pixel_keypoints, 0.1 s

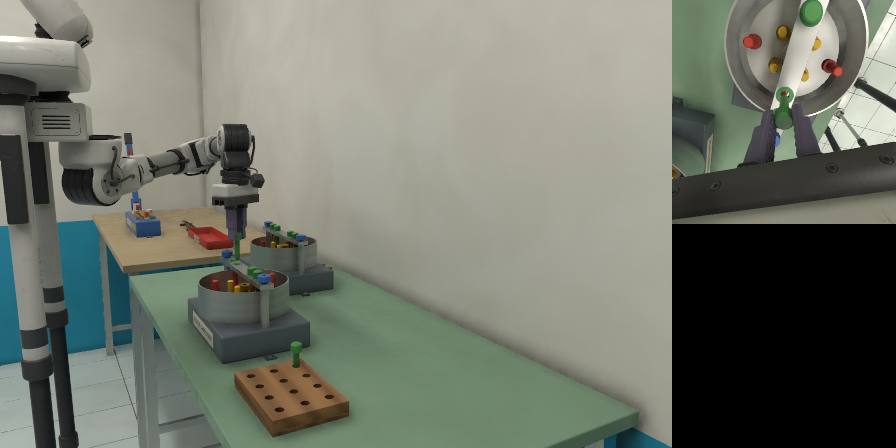R -233 26 1268, -1 99 16, -53 13 -84, 19. Base. Camera 1290, 1 -99 -17

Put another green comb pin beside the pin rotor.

R400440501404515498396518504 B500500500
